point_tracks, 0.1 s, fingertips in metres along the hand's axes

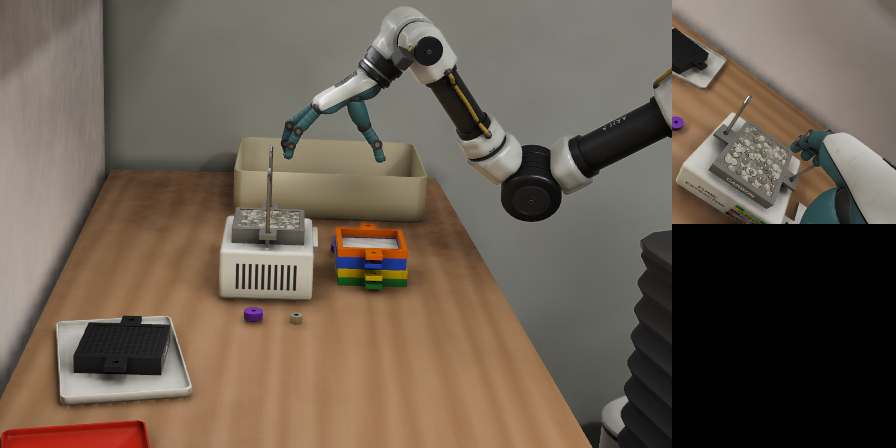R -3 -103 1742, -5 96 26, -100 -4 -7, 96, tips 15 -25 116, 21 118 117, 4 118 118, -13 119 114, -28 115 94. Base. Camera 623, 5 -95 -30
0: (337.2, 79.7, 1.710)
1: (370.0, 158.1, 1.746)
2: (295.7, 155.1, 1.738)
3 thumb: (0.015, -0.025, 0.116)
4 index: (0.021, 0.118, 0.117)
5 middle: (0.004, 0.118, 0.118)
6 ring: (-0.013, 0.119, 0.114)
7 little: (-0.028, 0.115, 0.094)
base: (0.000, 0.000, 0.000)

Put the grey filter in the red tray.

0: (305.5, 74.7, 1.692)
1: (339.2, 154.0, 1.728)
2: (264.0, 150.7, 1.720)
4 index: (0.021, 0.118, 0.116)
7 little: (-0.028, 0.116, 0.094)
